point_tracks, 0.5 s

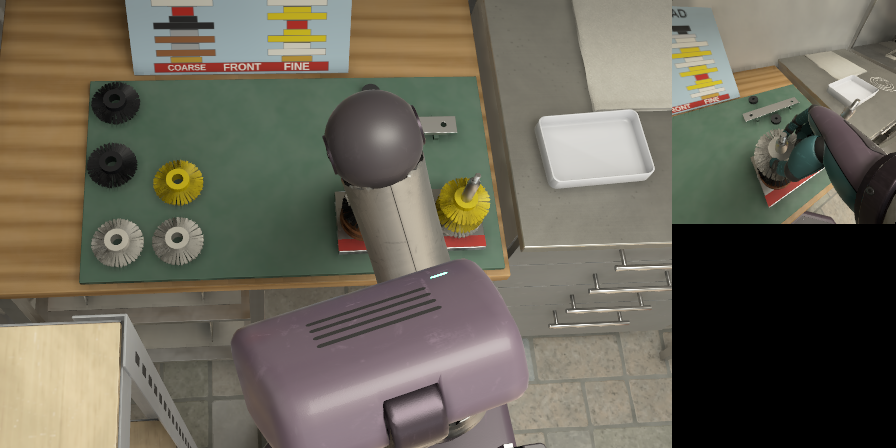R 64 -60 1386, -43 1 90, 69 -65 33, 24, tips 16 20 124, 15 72 126, 7 45 64, -11 43 57, -22 42 52. Base. Camera 1411, 8 -39 -92
0: (409.8, 183.2, 1.277)
1: (364.4, 195.4, 1.378)
2: (381.9, 178.8, 1.393)
3: (0.016, 0.020, 0.124)
4: (0.015, 0.072, 0.126)
5: (0.007, 0.045, 0.064)
6: (-0.011, 0.043, 0.057)
7: (-0.022, 0.042, 0.052)
base: (0.000, 0.000, 0.000)

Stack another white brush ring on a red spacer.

0: (407.4, 189.4, 1.296)
1: (363.3, 200.4, 1.398)
2: (379.6, 184.9, 1.411)
3: (0.016, 0.021, 0.124)
7: (-0.022, 0.042, 0.051)
